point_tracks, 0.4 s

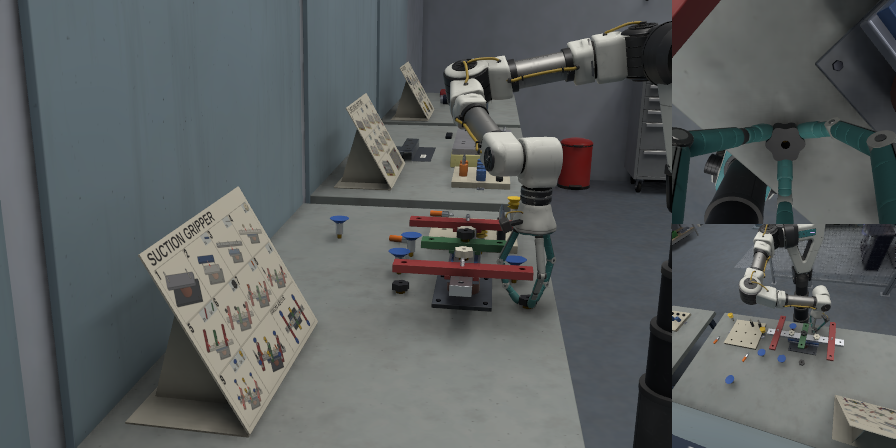R 386 152 1600, 0 96 28, -9 -28 96, 26, tips 0 -18 197, 17 11 198, -17 11 198. Base. Camera 603, 0 -96 -27
0: (531.5, 241.9, 1.567)
1: (530.9, 303.2, 1.578)
2: (523.6, 294.8, 1.622)
3: (0.000, -0.018, 0.197)
4: (0.017, 0.011, 0.198)
5: (-0.017, 0.011, 0.198)
base: (0.000, 0.000, 0.000)

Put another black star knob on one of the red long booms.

0: (532.8, 225.3, 1.557)
1: (534.9, 290.2, 1.553)
2: (522.1, 276.2, 1.629)
3: (0.000, 0.023, 0.177)
4: (-0.038, -0.022, 0.163)
5: (0.036, -0.021, 0.164)
